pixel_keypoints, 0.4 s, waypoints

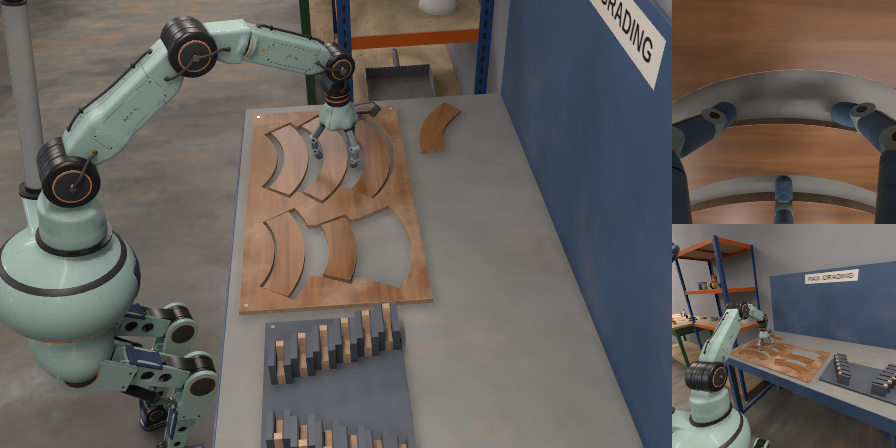R 12 -180 1906, 6 76 65, -46 60 -66, 92, tips 0 -54 147, 47 27 147, -47 27 147. Base. Camera 1115, -5 -76 -65

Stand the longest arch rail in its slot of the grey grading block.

R501333502515375503493413500t500500500i501500500m499500500
